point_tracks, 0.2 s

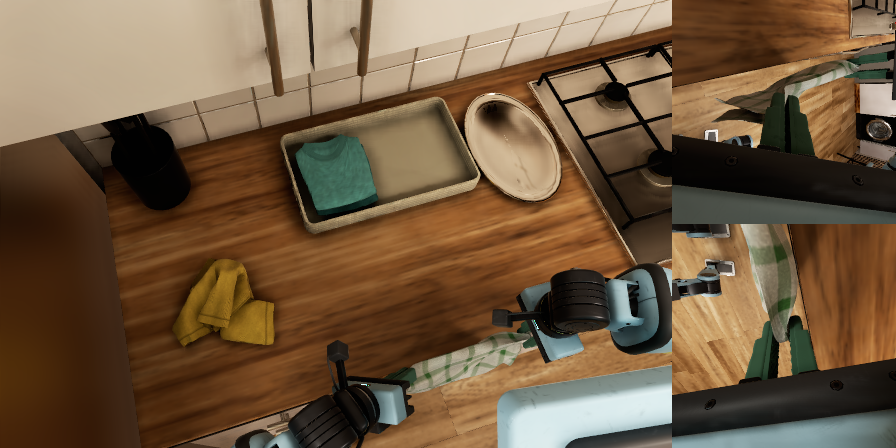R 330 194 898, 0 43 90, -27 -87 41, 12. L 114 245 841, 63 -12 77, 76 -12 -64, 2. Base. Camera 1944, 1 -42 -91
0: (553.4, 317.1, 0.789)
1: (530.8, 344.7, 0.891)
2: (522.8, 326.7, 0.904)
10: (361.5, 404.0, 0.749)
11: (411.2, 375.4, 0.834)
12: (399.7, 374.5, 0.848)
base: (0.000, 0.000, 0.000)

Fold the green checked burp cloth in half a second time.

0: (547.3, 320.3, 0.810)
1: (525.4, 345.4, 0.913)
2: (518.9, 330.8, 0.924)
10: (360.3, 404.9, 0.770)
11: (407.9, 377.0, 0.856)
12: (397.7, 376.4, 0.869)
